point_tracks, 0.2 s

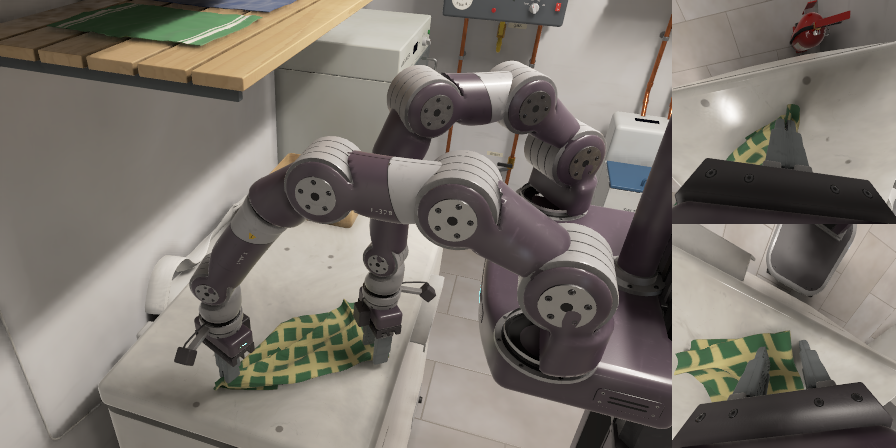R 76 240 1077, -4 84 54, 33 52 -79, 42. L -189 262 986, -2 80 60, -76 -41 51, 2. Base. Camera 812, 2 -84 -54
0: (379.6, 299.2, 1.012)
1: (368.2, 335.6, 1.101)
2: (380.5, 358.1, 1.052)
10: (221.7, 324.1, 0.914)
11: (224.3, 367.3, 0.992)
12: (232.6, 374.1, 0.980)
base: (0.000, 0.000, 0.000)

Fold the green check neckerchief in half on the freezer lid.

0: (378.9, 303.3, 1.018)
1: (368.2, 339.4, 1.107)
2: (380.2, 361.9, 1.058)
10: (221.7, 324.0, 0.914)
11: (224.8, 367.6, 0.991)
12: (232.3, 373.7, 0.981)
